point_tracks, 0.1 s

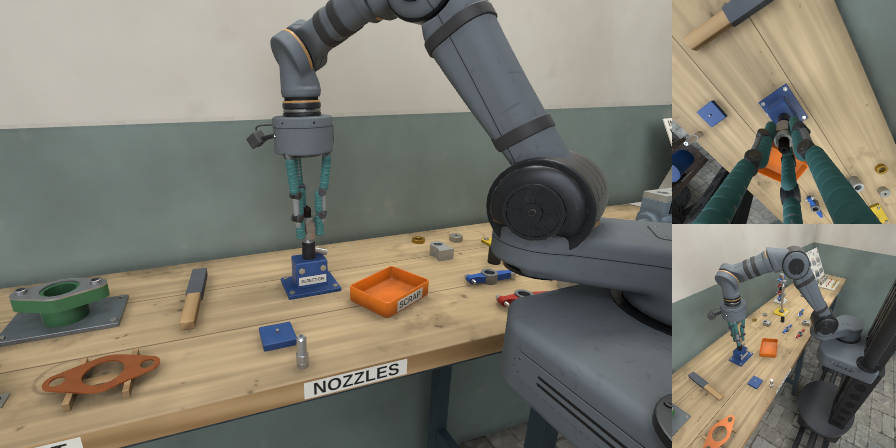R -51 7 722, 3 95 32, -45 -27 85, 26. Base. Camera 354, -2 -95 -32
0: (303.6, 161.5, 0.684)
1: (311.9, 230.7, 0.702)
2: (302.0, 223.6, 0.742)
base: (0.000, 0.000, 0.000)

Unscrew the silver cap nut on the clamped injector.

0: (303.9, 160.9, 0.684)
1: (314.6, 228.3, 0.711)
2: (299.2, 224.8, 0.732)
